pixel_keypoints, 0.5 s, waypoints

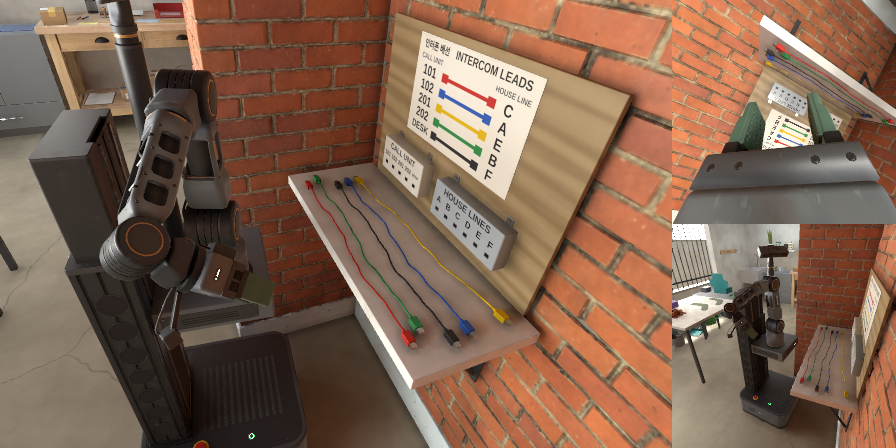R -130 108 636, 74 39 55, -62 8 78, 54. Base. Camera 679, 5 -80 -59

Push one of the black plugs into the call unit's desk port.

R454536606505572658481589588 B500500500
